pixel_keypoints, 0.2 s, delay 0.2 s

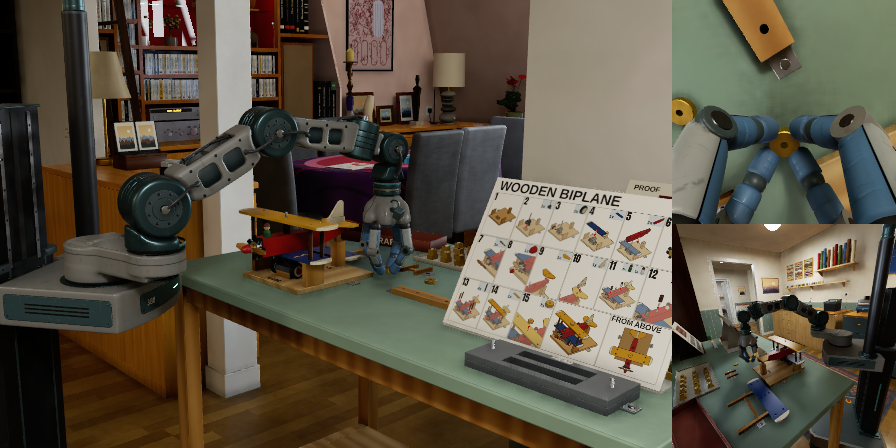R 111 92 1721, 0 98 19, -83 -11 55, 20, tips 0 -19 157, 20 0 158, 0 20 158, -19 0 157. Base. Camera 470, 0 -98 -20

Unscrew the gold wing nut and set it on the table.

R548496502553576505544574500t500506497i491501495m499490495r510501495 B500500500
